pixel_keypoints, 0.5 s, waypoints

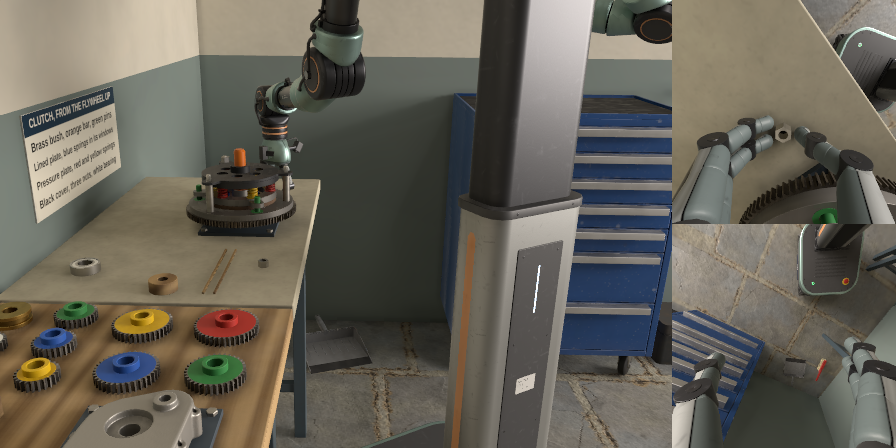R 418 -292 1563, -1 95 33, -88 15 -46, 126, tips 0 -75 146, 12 74 147, -12 74 147. L -144 -62 1528, -1 95 32, 68 24 -69, 22, tips 0 20 145, 12 -19 147, -12 -20 146. Base. Camera 455, 1 -95 -32

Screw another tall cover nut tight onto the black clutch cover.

R672248500t500500500i500500500m500500500 L439388500443463504437459496t500491499i500509499m500508499 B500500500
